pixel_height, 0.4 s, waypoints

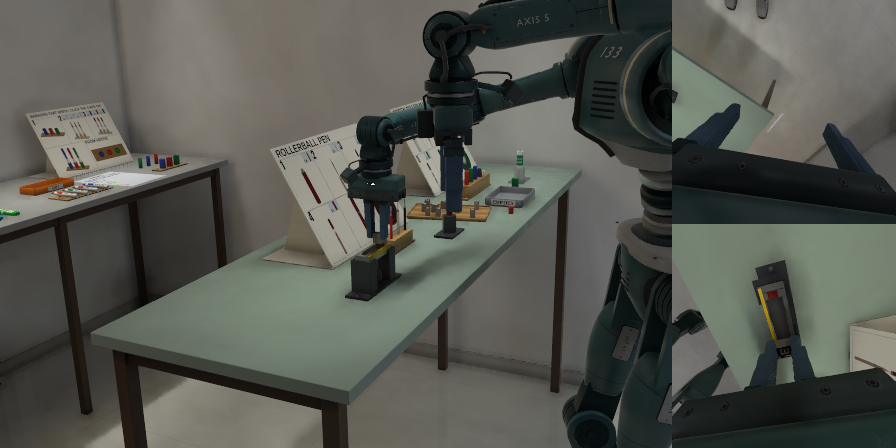R 69 430 1479, 0 100 -1, -88 0 48, 19. L 148 236 996, 0 100 0, -8 0 -100, 110. Base. Camera 543, -1 27 96, 100 4 0

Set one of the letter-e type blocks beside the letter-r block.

R377236102500500499481 L450191306 B499499500
